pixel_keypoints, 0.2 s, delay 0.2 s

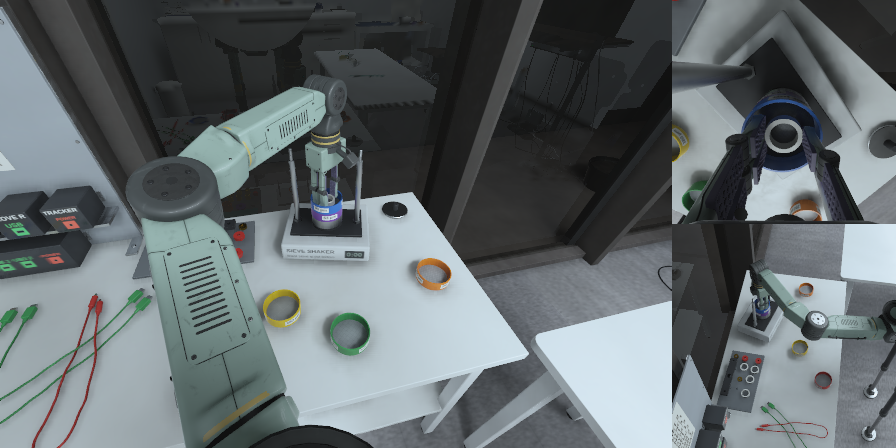R -23 -74 744, 0 74 67, 64 -51 57, 38. Base. Head -12 42. Camera 1355, 0 -74 -67

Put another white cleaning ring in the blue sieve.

R489394504484464507496451500
